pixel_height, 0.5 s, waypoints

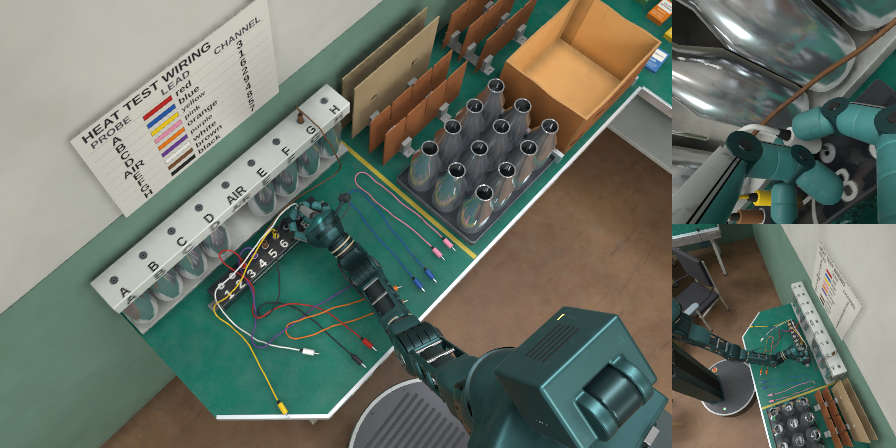R -93 1422 646, -66 31 68, 26 95 -17, 21, tips 0 29 106, 14 8 135, -10 6 135. Base. Camera 1505, 1 92 39, 100 -1 0

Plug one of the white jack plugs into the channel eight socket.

R293205083500500500485t500500499i490494494m508496494 B500500500
